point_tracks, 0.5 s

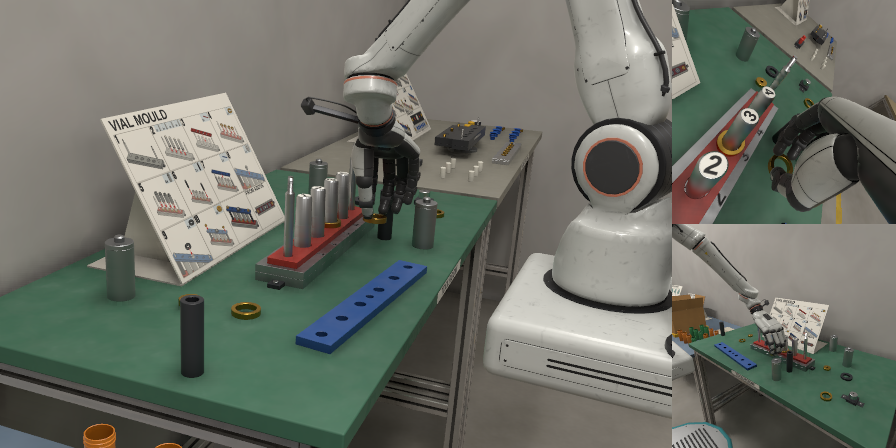R 67 -28 1413, -5 95 30, 33 -27 91, 23, tips 23 53 171, 34 93 176, 6 101 176, -17 111 173, -39 114 155. Base. Camera 480, 5 -95 -30
0: (374.1, 146.6, 1.377)
1: (366.7, 211.1, 1.394)
2: (373.0, 205.5, 1.432)
3: (0.023, 0.053, 0.171)
4: (0.034, 0.093, 0.176)
5: (0.006, 0.101, 0.176)
6: (-0.017, 0.111, 0.173)
7: (-0.039, 0.114, 0.155)
base: (0.000, 0.000, 0.000)

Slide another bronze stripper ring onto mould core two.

0: (364.3, 114.9, 1.351)
1: (360.8, 180.4, 1.374)
2: (359.7, 176.7, 1.400)
3: (0.026, 0.070, 0.164)
4: (0.033, 0.086, 0.174)
5: (0.006, 0.091, 0.173)
